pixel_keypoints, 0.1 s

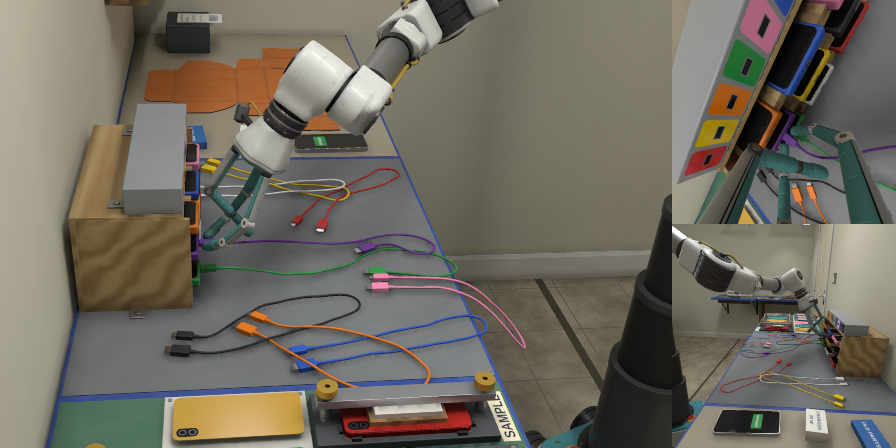R -195 17 1259, -57 75 33, 81 47 35, 47, tips 0 54 154, 15 9 200, -15 9 199. Base. Camera 1596, 5 -86 -50

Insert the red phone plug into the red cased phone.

R431406499367483498408517500t500500500i501500500m500500500 B500500500
